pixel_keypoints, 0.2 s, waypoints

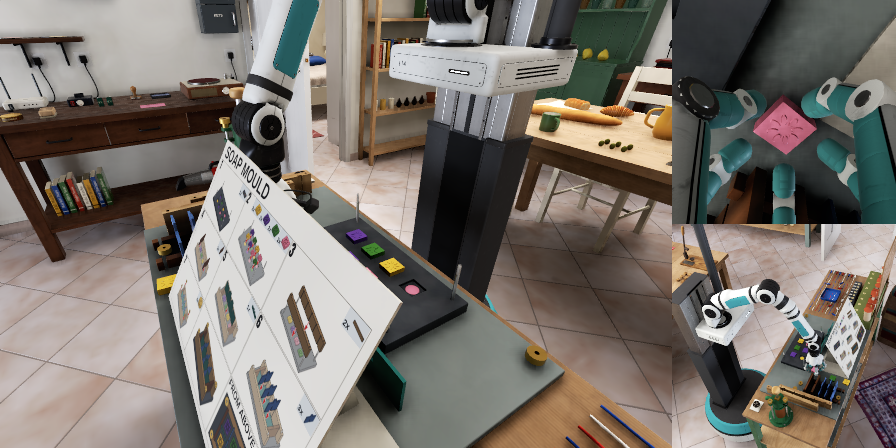R -128 45 700, 1 86 52, -99 8 -12, 52, tips 0 -34 147, 32 -10 146, 20 28 146, -20 28 146, -32 -10 146. Base. Camera 441, 0 -86 -52

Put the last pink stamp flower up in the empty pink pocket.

R432458506457533506419537505t500500500i500500500m500499500r500500500l500500500 B500500500
